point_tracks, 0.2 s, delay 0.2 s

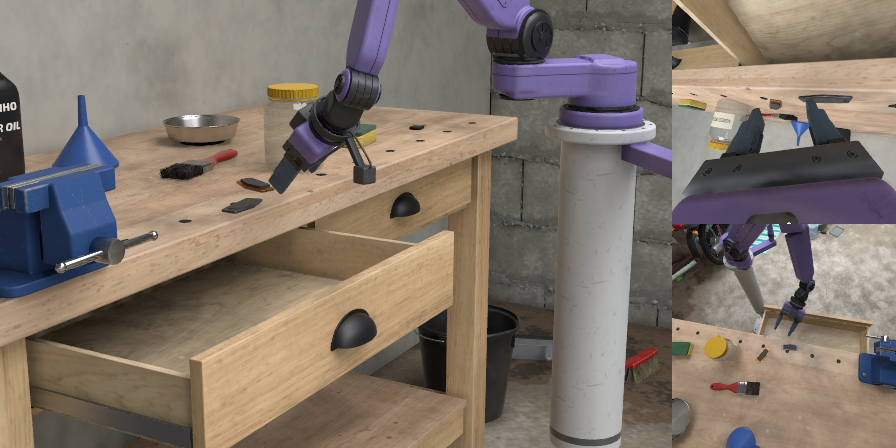R -60 -77 1645, -41 47 78, -64 47 -61, 60. Camera 1266, -1 -97 -25
0: (327.2, 126.9, 1.551)
1: (311.7, 159.0, 1.669)
2: (275.9, 182.7, 1.620)

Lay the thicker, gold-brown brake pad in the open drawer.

0: (292.8, 107.9, 1.630)
1: (286.6, 147.1, 1.746)
2: (243.2, 157.8, 1.702)
